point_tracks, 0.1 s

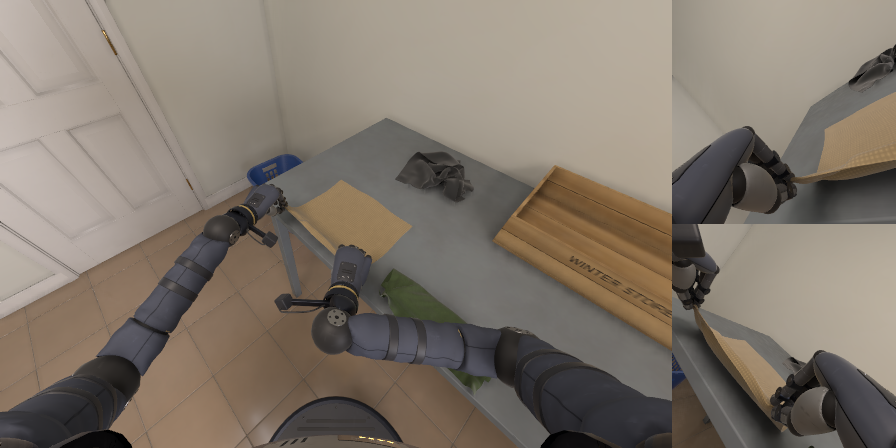R 28 90 638, 13 9 99, 20 -98 7, 0, tips 14 38 125, 23 50 125, 3 49 126, -13 47 122, -27 49 109. L -152 -53 757, 24 12 96, -34 94 -3, 0, tips 14 -37 125, 19 -51 126, 4 -48 126, -12 -47 122, -28 -49 110. Base. Head 0 50. Camera 615, 0 -64 -77
0: (340.9, 262.6, 0.520)
1: (345.6, 264.0, 0.638)
2: (347.2, 255.9, 0.639)
3: (0.014, 0.038, 0.125)
4: (0.023, 0.050, 0.125)
5: (0.003, 0.049, 0.126)
6: (-0.013, 0.047, 0.122)
7: (-0.027, 0.049, 0.109)
10: (261.2, 195.2, 0.641)
11: (281.1, 207.7, 0.756)
12: (283.5, 201.2, 0.757)
13: (0.014, -0.037, 0.125)
14: (0.019, -0.051, 0.126)
15: (0.004, -0.048, 0.126)
16: (-0.012, -0.047, 0.122)
17: (-0.028, -0.049, 0.110)
base: (0.000, 0.000, 0.000)
head: (0.001, 0.873)

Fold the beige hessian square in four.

0: (351.4, 247.9, 0.505)
1: (353.7, 252.6, 0.622)
2: (355.2, 244.3, 0.624)
3: (0.018, 0.063, 0.115)
4: (0.020, 0.037, 0.120)
5: (0.005, 0.042, 0.123)
10: (264.7, 183.3, 0.622)
11: (283.9, 198.6, 0.738)
12: (286.3, 191.9, 0.739)
13: (0.017, -0.061, 0.116)
14: (0.019, -0.038, 0.121)
15: (0.005, -0.042, 0.123)
